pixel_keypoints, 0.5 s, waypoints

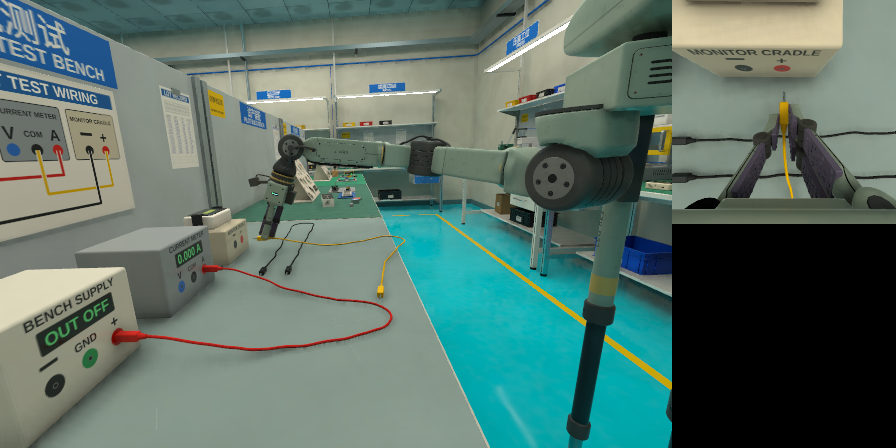R -196 23 878, -32 92 23, 5 -23 97, 11. Base. Camera 265, -5 -97 -22

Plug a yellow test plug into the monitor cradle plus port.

R435452498422513504424509492 B500500500
